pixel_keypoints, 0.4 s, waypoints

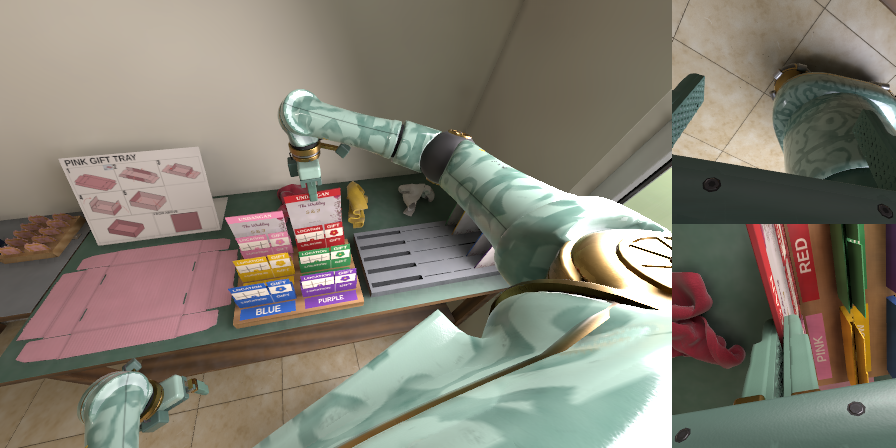R -61 -76 595, 5 66 75, 18 73 -66, 3. L -383 441 543, 0 67 74, 85 -39 35, 110. Base. Head -32 48. Camera 1435, 0 -67 -74

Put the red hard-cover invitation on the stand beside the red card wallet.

R480422575482473557483478567 L312764500 B500500500
